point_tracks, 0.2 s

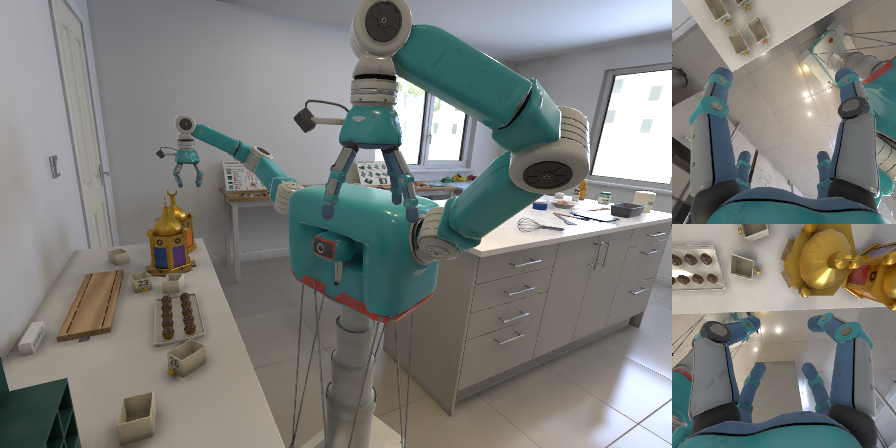R -554 -155 1263, -5 96 29, 33 -26 91, 70, tips 0 -42 123, 42 0 123, 0 41 123, -41 0 123. L 42 -28 461, -4 96 27, -71 -22 67, 126, tips 0 73 123, 73 0 123, 0 -73 123, -73 0 123. Base. Camera 577, 4 -96 -27
0: (185.7, 149.6, 1.228)
1: (179.2, 183.7, 1.222)
2: (196.5, 180.3, 1.303)
3: (0.000, -0.042, 0.123)
4: (0.042, 0.000, 0.123)
5: (0.000, 0.041, 0.123)
6: (-0.041, 0.000, 0.123)
10: (371.9, 110.9, 0.429)
11: (328.6, 193.9, 0.510)
12: (411.2, 212.9, 0.412)
13: (0.000, 0.073, 0.123)
14: (0.073, 0.000, 0.123)
15: (0.000, -0.073, 0.123)
16: (-0.073, 0.000, 0.123)
base: (0.000, 0.000, 0.000)

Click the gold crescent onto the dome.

done
